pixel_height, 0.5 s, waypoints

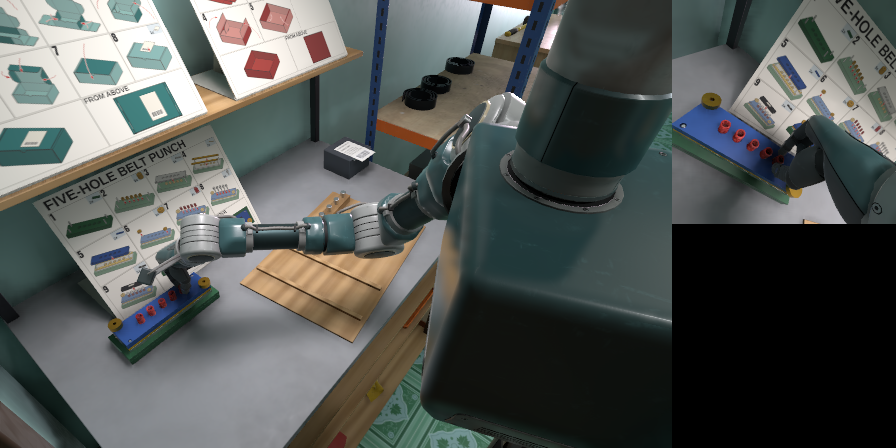R -317 666 551, -2 100 1, -79 -2 61, 5, tips 16 32 125, 16 60 126, 7 45 63, -10 43 56, -22 42 51. Base. Camera 736, 2 66 75, 100 -3 0

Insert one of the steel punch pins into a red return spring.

R180284070500500500505t500496499i499505499m500499509r500498506l501498504 B500500500
